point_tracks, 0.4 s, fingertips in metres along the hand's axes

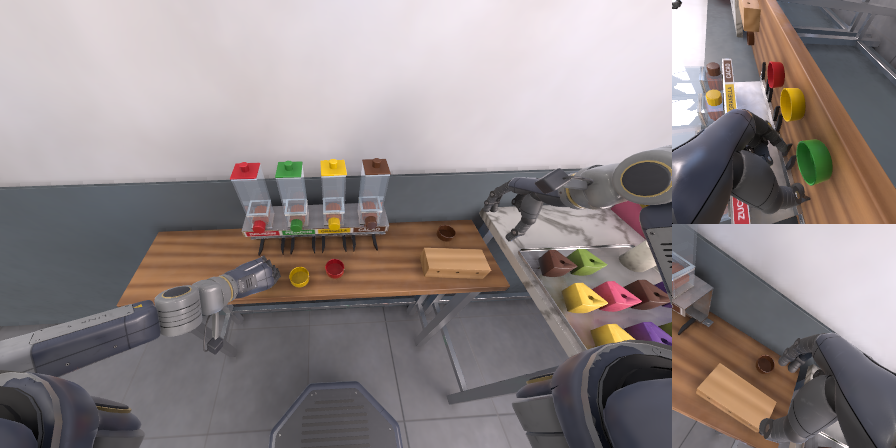R 360 -8 505, -8 67 74, -5 -75 66, 67, tips 15 5 124, 24 87 126, 6 87 125, -10 41 66, -22 39 59. L -200 133 637, -16 -7 98, -97 17 -14, 27, tips 16 -18 125, 16 -76 125, 6 -43 73, -10 -40 64, -21 -39 58. Base. Camera 1420, 0 -65 -76
0: (541.1, 173.9, 0.416)
1: (511.4, 234.9, 0.476)
2: (490.3, 205.3, 0.534)
3 thumb: (0.015, 0.005, 0.124)
4 index: (0.024, 0.087, 0.126)
5 middle: (0.006, 0.087, 0.125)
6 ring: (-0.010, 0.041, 0.066)
7 little: (-0.022, 0.039, 0.059)
10: (254.1, 286.6, 0.519)
11: (253.4, 273.3, 0.634)
12: (270.9, 269.9, 0.640)
13 thumb: (0.016, -0.018, 0.125)
14 index: (0.016, -0.076, 0.125)
15 middle: (0.006, -0.043, 0.073)
16 ring: (-0.010, -0.040, 0.064)
17 little: (-0.021, -0.039, 0.058)
base: (0.000, 0.000, 0.000)

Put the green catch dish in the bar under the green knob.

0: (541.2, 173.9, 0.416)
1: (511.5, 235.0, 0.476)
2: (490.3, 205.3, 0.534)
3 thumb: (0.015, 0.005, 0.125)
4 index: (0.024, 0.087, 0.125)
6 ring: (-0.010, 0.041, 0.065)
7 little: (-0.021, 0.039, 0.059)
10: (255.1, 288.3, 0.524)
11: (251.2, 275.3, 0.638)
12: (274.5, 270.7, 0.647)
13 thumb: (0.015, -0.007, 0.125)
14 index: (0.015, -0.086, 0.125)
15 middle: (0.006, -0.043, 0.075)
16 ring: (-0.010, -0.040, 0.066)
17 little: (-0.021, -0.039, 0.059)
